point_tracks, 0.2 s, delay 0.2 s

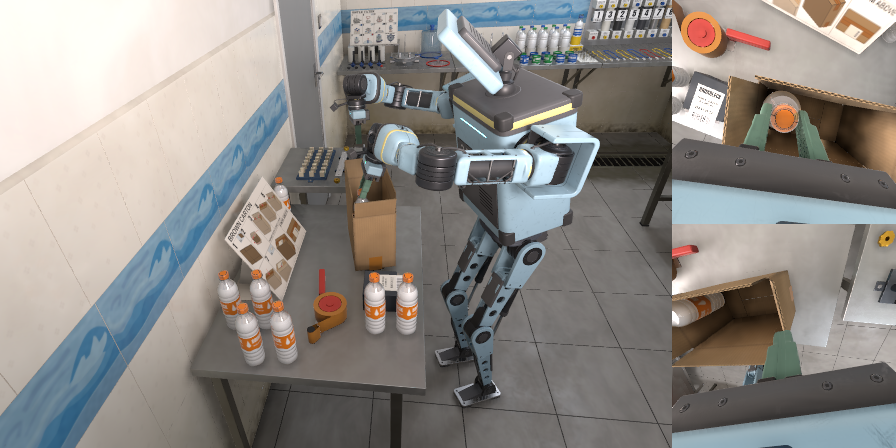R 87 -319 1655, 8 91 41, -10 -40 91, 0. L 89 -108 1459, -28 81 51, -7 -55 83, 31. Base. Camera 1044, -7 -83 -56
0: (355.8, 107.9, 1.607)
1: (358.1, 140.4, 1.646)
2: (357.3, 139.2, 1.664)
10: (372.8, 159.3, 1.397)
11: (360.5, 187.3, 1.480)
12: (362.3, 194.6, 1.438)
base: (0.000, 0.000, 0.000)

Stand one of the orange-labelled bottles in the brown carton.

0: (355.9, 108.0, 1.607)
1: (358.2, 140.5, 1.646)
2: (357.4, 139.3, 1.665)
10: (373.9, 181.3, 1.442)
11: (362.0, 208.0, 1.520)
12: (363.5, 214.2, 1.486)
